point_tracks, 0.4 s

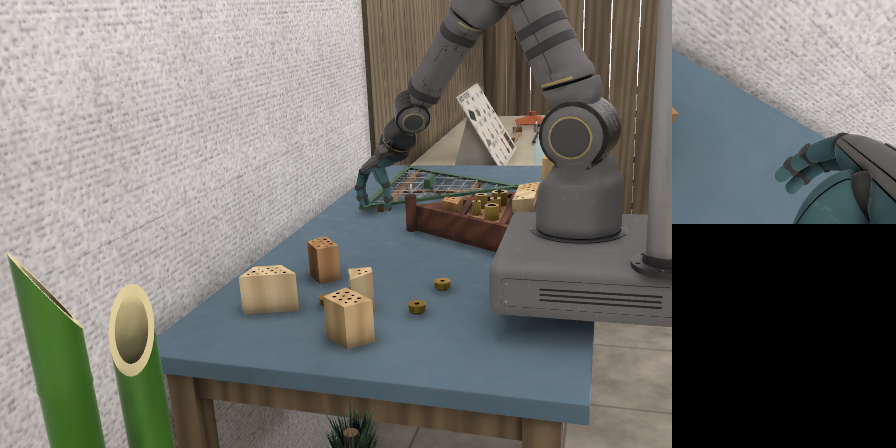R 81 -43 1436, 9 96 28, -63 -16 76, 56, tips 12 5 105, 20 74 106, 5 74 106. Base. Camera 491, -8 -96 -28
0: (370.3, 143.2, 1.403)
1: (387.7, 204.3, 1.408)
2: (362.4, 199.1, 1.465)
3: (0.012, 0.005, 0.105)
4: (0.020, 0.074, 0.106)
5: (0.005, 0.074, 0.106)
base: (0.000, 0.000, 0.000)

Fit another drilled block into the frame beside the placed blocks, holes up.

0: (343.2, 148.7, 1.367)
1: (366.8, 208.5, 1.389)
2: (329.7, 208.4, 1.413)
4: (0.020, 0.073, 0.106)
